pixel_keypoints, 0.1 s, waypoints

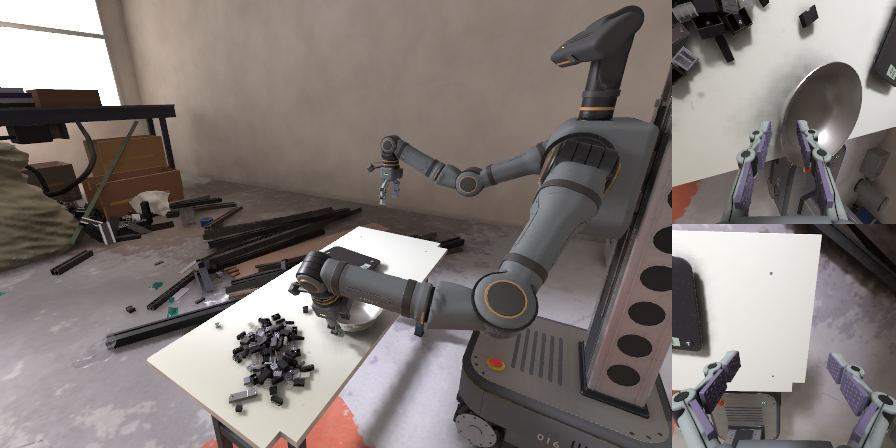R 218 -92 1315, 3 93 35, 56 -31 77, 106. L 13 243 792, 22 66 72, 34 -74 57, 34. Camera 553, -2 -94 -35

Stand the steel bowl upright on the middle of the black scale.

R553422500545471500558459500 L493610500506639488503652512
